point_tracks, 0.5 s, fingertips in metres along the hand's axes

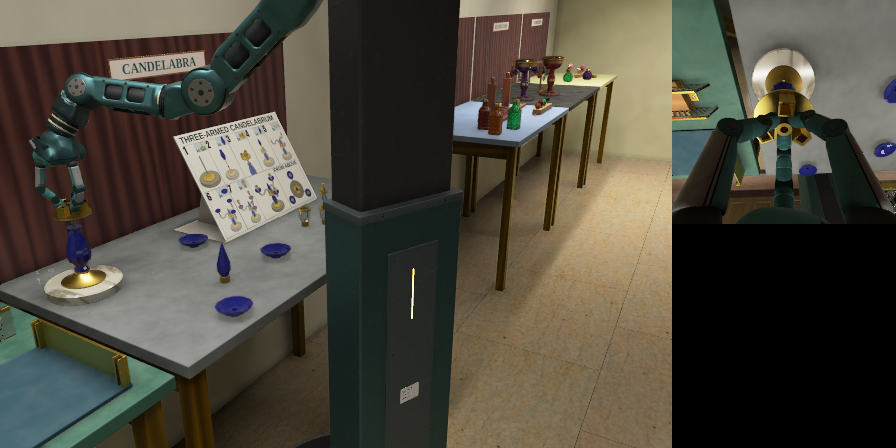R -571 -43 1250, 4 94 34, 91 -18 39, 12, tips 0 -14 152, 12 7 152, -13 7 152. Base. Camera 587, -2 -94 -35
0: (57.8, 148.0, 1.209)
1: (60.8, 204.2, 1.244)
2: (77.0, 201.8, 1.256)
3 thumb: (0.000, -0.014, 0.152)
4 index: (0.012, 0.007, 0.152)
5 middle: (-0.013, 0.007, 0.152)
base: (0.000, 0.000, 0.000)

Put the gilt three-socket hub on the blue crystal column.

0: (59.2, 153.9, 1.214)
1: (65.2, 209.3, 1.251)
2: (75.2, 207.7, 1.259)
3 thumb: (0.000, 0.005, 0.141)
4 index: (-0.013, -0.007, 0.133)
5 middle: (0.013, -0.007, 0.133)
